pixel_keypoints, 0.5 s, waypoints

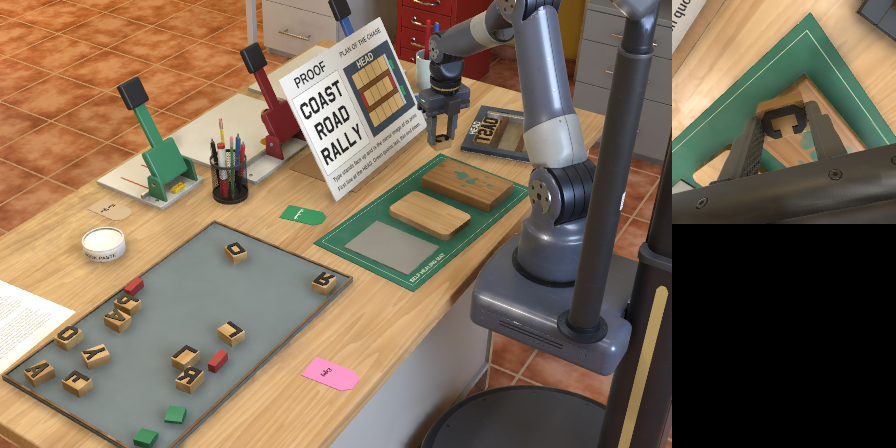R 241 -200 2194, -1 82 57, 89 -26 38, 41. Base. Camera 1189, 0 -82 -57

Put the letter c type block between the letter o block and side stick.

R646260567631326571653328559 B500500500
